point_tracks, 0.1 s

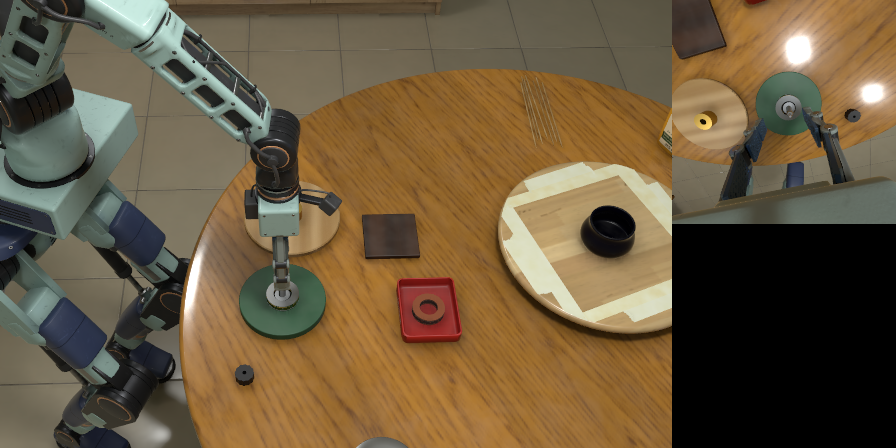R -90 62 1392, -2 64 77, 6 77 -64, 65. Base. Camera 1224, 2 -63 -77
0: (278.3, 213.7, 1.300)
1: (280.0, 240.7, 1.419)
2: (280.9, 281.8, 1.365)
base: (0.000, 0.000, 0.000)

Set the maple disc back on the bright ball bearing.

0: (281.2, 187.9, 1.315)
1: (282.4, 216.6, 1.434)
2: (283.4, 256.4, 1.380)
